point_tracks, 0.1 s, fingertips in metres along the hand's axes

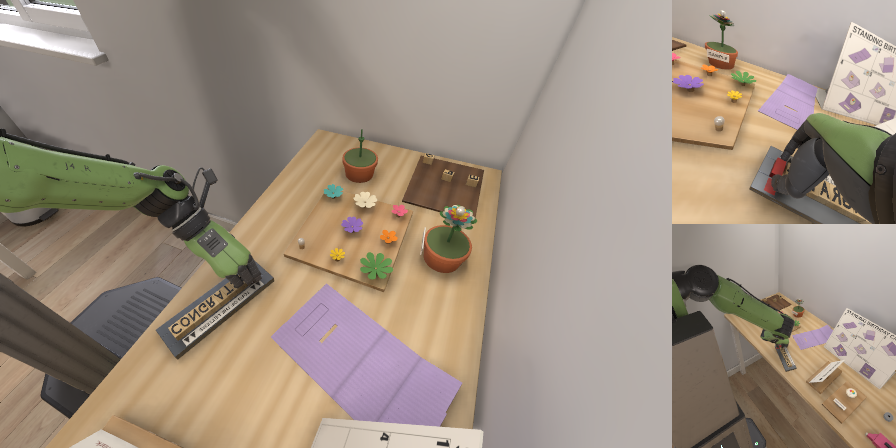R -174 96 636, 14 55 82, 74 50 -46, 12, tips 15 28 124, 15 67 125, 7 43 73, -10 41 65. Base. Camera 565, -1 -67 -74
0: (222.3, 240.7, 0.537)
1: (243.3, 266.2, 0.643)
2: (253.0, 275.3, 0.628)
3 thumb: (0.015, 0.028, 0.124)
4 index: (0.015, 0.067, 0.125)
5 middle: (0.007, 0.043, 0.073)
6 ring: (-0.010, 0.041, 0.065)
base: (0.000, 0.000, 0.000)

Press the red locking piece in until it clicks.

0: (222.8, 240.3, 0.536)
1: (245.6, 267.6, 0.640)
2: (251.7, 273.3, 0.631)
3 thumb: (0.015, 0.031, 0.123)
4 index: (0.015, 0.063, 0.124)
5 middle: (0.007, 0.043, 0.070)
6 ring: (-0.010, 0.040, 0.063)
